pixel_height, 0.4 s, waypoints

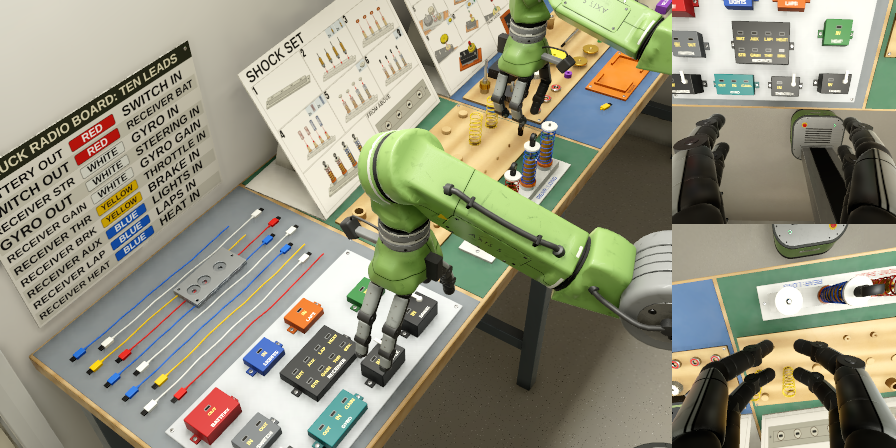R 265 798 1110, 0 100 -1, -69 0 -72, 21, tips 19 -19 146, 18 19 146, -18 18 146, -18 -19 146. L 28 758 616, 0 100 0, 61 0 79, 126, tips 18 74 147, 18 -74 147, -18 -74 147, -18 74 147. Base. Camera 910, -6 69 72, 100 8 0

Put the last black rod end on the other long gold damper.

R516113087501399500501i500500500m500499499r500501500 L406316152 B500500500
